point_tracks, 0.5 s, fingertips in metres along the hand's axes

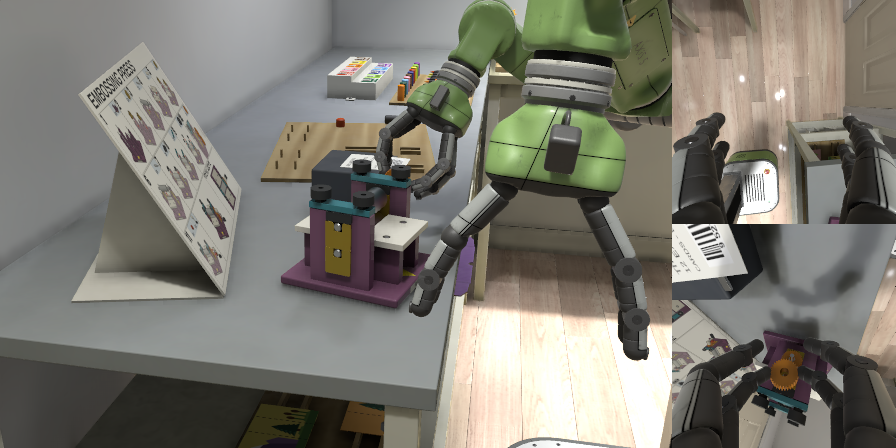R 95 -66 1090, -50 87 -2, 84 47 -26, 44, tips 18 -30 146, 18 30 146, -18 22 147, -18 -22 147. L 138 65 549, -13 98 16, -96 -17 24, 126, tips 18 74 147, 18 -74 147, -18 -74 147, -18 74 147. Base. Camera 1229, 0 -93 -36
0: (441.7, 105.5, 1.092)
1: (381.7, 167.4, 1.098)
2: (419.8, 187.7, 1.081)
3 thumb: (0.018, -0.030, 0.146)
4 index: (0.018, 0.030, 0.146)
5 middle: (-0.018, 0.022, 0.147)
6 ring: (-0.018, -0.022, 0.147)
10: (555.4, 147.7, 0.530)
11: (426.4, 292.7, 0.566)
12: (631.2, 332.6, 0.531)
13 thumb: (0.018, 0.074, 0.147)
14 index: (0.018, -0.074, 0.147)
15 middle: (-0.018, -0.074, 0.147)
16 ring: (-0.018, 0.074, 0.147)
base: (0.000, 0.000, 0.000)

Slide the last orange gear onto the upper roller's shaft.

0: (438.5, 110.1, 1.087)
1: (377.9, 172.1, 1.092)
2: (416.4, 192.7, 1.075)
5 middle: (-0.018, 0.013, 0.144)
6 ring: (-0.018, -0.013, 0.144)
10: (555.2, 147.9, 0.530)
11: (426.3, 292.9, 0.566)
12: (631.1, 332.8, 0.531)
